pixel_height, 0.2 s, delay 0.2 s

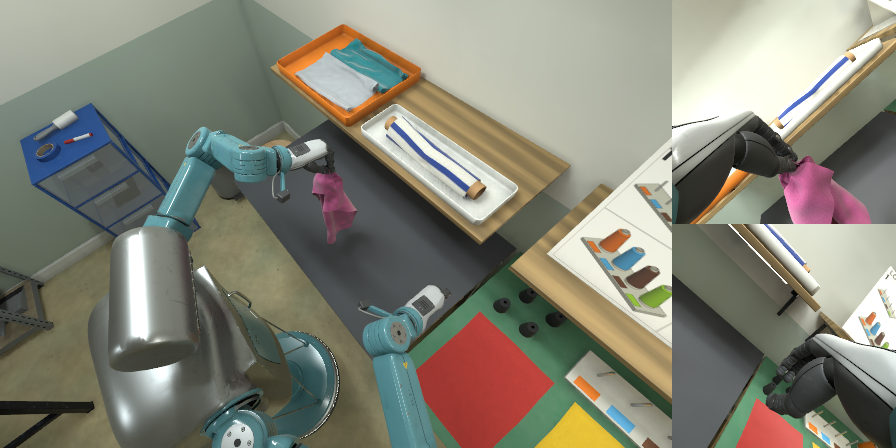R 124 790 214, 21 97 16, 78 -26 57, 30, tips 15 24 124, 21 69 126, 4 69 125. L -101 626 528, 31 93 22, -75 38 -54, 0, tips 13 -41 125, 22 -49 125, 3 -49 126. Base. Camera 1073, -11 86 50, 99 13 0

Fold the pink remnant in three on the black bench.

R424300286516489490520t500490500i500510500m500510500 L325162476500510499500t507462480i496524487m502515491
